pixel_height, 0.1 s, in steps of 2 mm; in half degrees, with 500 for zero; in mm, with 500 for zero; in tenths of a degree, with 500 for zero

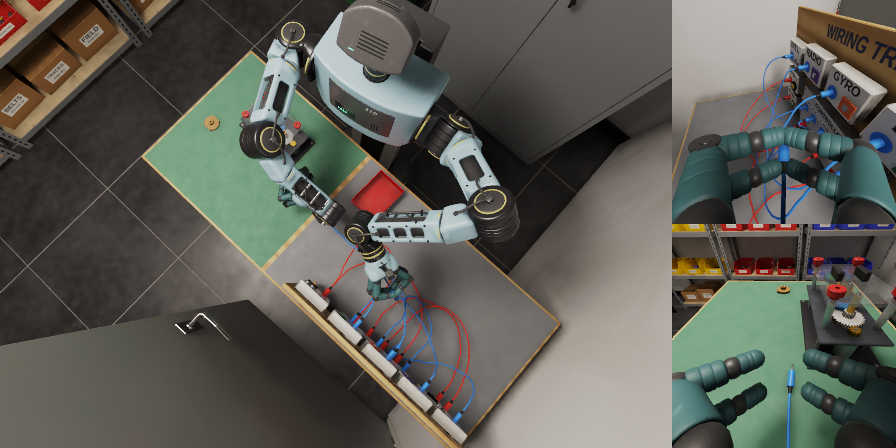R -164 1271 333, -68 46 57, 64 0 77, 32, tips 19 -24 109, 19 24 109, -19 24 109, -19 -24 109. L 158 1066 -35, 44 47 -77, -87 0 -49, 0, tips 19 4 107, 19 -4 107, -19 -9 109, -19 9 109. Base. Camera 2213, 0 99 15, 100 0 0

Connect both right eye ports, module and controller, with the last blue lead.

R288180454499504499501t500500500i500501500m500500500r500500500 L395295574500500500500t500485485i500521474m500525470r500475470 B500500500
